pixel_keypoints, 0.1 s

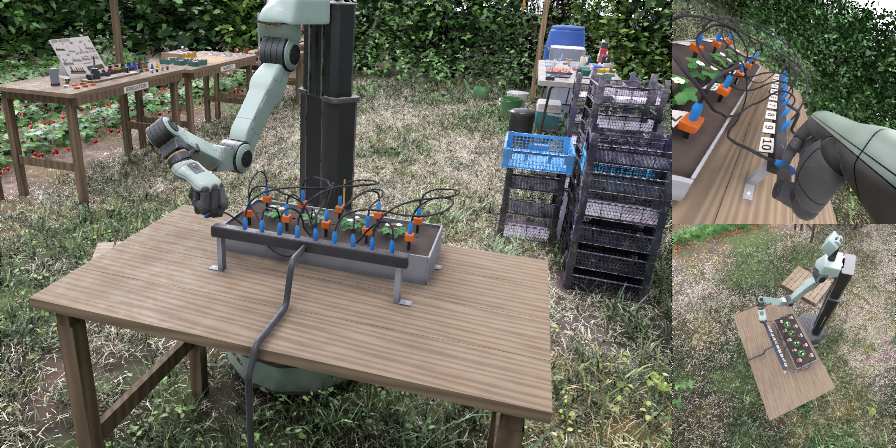R -340 -15 1592, 6 95 29, 82 12 -55, 0, tips 22 43 127, 25 66 131, 8 54 76, -14 51 68. Base. Camera 1507, 3 -93 -38

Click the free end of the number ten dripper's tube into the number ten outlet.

R371432482374495484379497486t504522487i505479485m500500500r500500500 B500500500
